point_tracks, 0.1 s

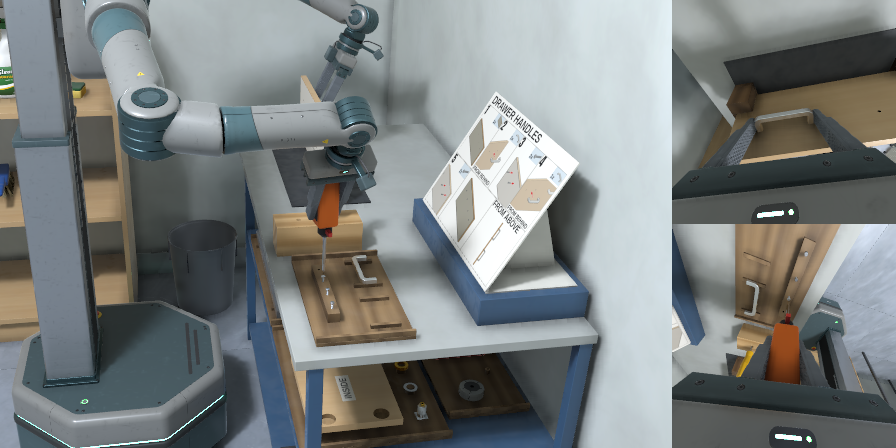R -24 -27 1650, -21 57 80, -93 14 -34, 42. L -47 -330 2334, -45 83 33, 17 44 -88, 105. Base. Camera 902, 3 -89 -45
0: (335.5, 171.1, 1.555)
1: (337.3, 206.9, 1.661)
2: (307.7, 211.0, 1.640)
10: (337.6, 64.5, 2.295)
11: (321.4, 110.7, 2.279)
12: (314.4, 96.2, 2.390)
base: (0.000, 0.000, 0.000)

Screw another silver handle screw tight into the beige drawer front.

0: (335.7, 174.8, 1.558)
1: (335.0, 210.7, 1.662)
2: (310.4, 214.1, 1.645)
10: (337.4, 64.4, 2.296)
11: (321.3, 110.0, 2.284)
12: (314.1, 96.6, 2.385)
